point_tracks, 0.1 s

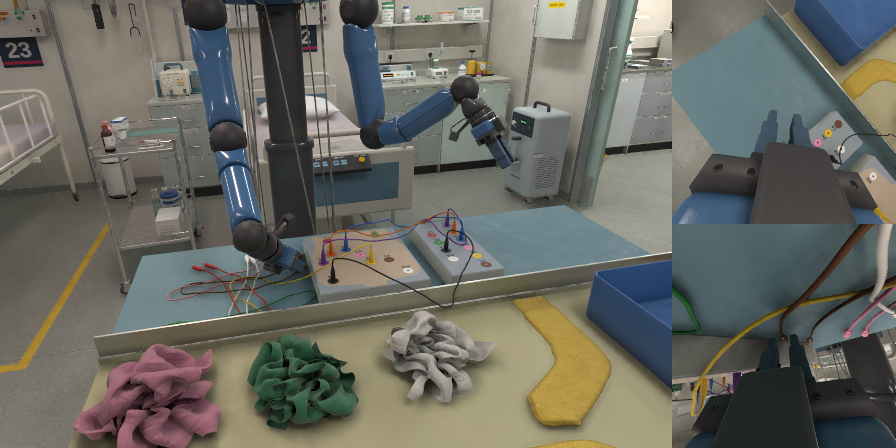R -107 112 1197, 39 37 84, -86 -19 48, 18. L 458 -168 1209, 51 86 1, -59 36 -72, 21. Base. Camera 630, -3 -91 -42
0: (272.0, 250.7, 1.096)
1: (300.7, 266.9, 1.188)
2: (289.1, 263.5, 1.206)
10: (483.0, 122.0, 1.207)
11: (503.3, 162.6, 1.194)
12: (508.2, 158.6, 1.223)
base: (0.000, 0.000, 0.000)

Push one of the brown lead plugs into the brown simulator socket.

0: (272.2, 252.5, 1.098)
1: (300.8, 268.7, 1.190)
2: (289.3, 265.2, 1.208)
10: (483.0, 122.0, 1.207)
11: (503.3, 162.6, 1.194)
12: (508.2, 158.5, 1.223)
